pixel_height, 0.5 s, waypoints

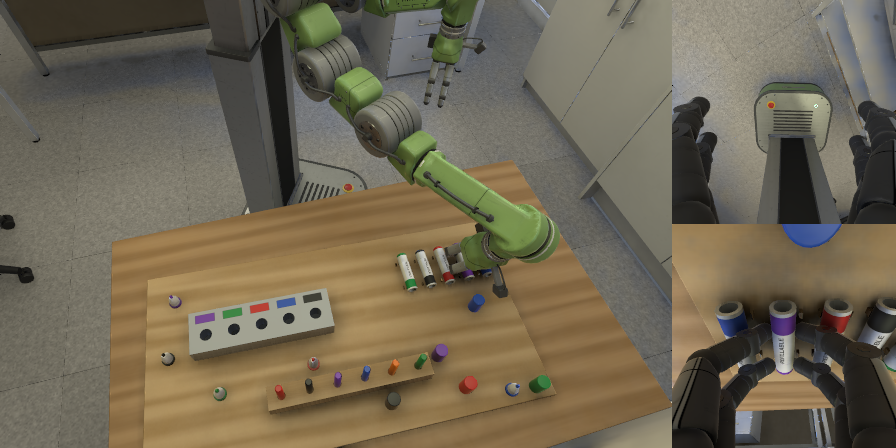R 290 799 435, -7 94 33, -98 0 -21, 18, tips 18 -17 147, 18 17 146, -18 16 146, -18 -16 146. L 290 752 951, 0 100 0, -26 0 -96, 126, tips 18 74 147, 18 -74 147, -18 -74 147, -18 74 147. Base. Camera 831, 2 84 55, 100 -2 0

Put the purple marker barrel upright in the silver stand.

R464257040501500500483t500512495i500484493m500485494r500515494 L437082079500500500500 B500500500
